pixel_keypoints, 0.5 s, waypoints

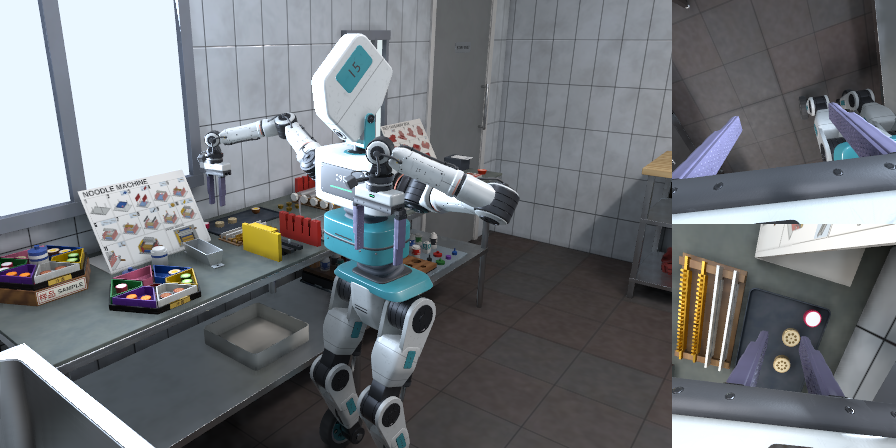R -485 -90 2277, -1 95 30, -84 -17 52, 46. L 105 70 1404, 0 95 32, -65 -24 72, 128. Base. Camera 1626, 0 -95 -32

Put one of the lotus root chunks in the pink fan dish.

R381442521388486521376481521 L542472500521528500562553500
